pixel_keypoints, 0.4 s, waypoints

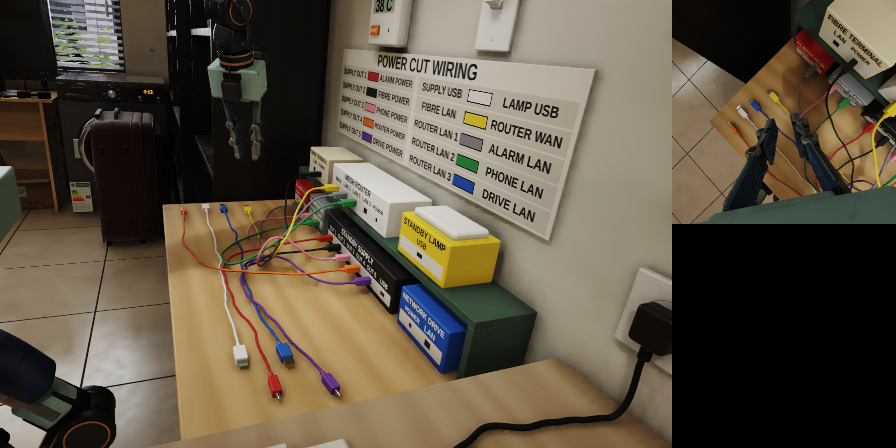R -190 -161 963, -2 77 64, 99 12 -12, 24. Camera 1129, 8 -93 -36

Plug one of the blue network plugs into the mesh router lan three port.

R387321573381393562401394573
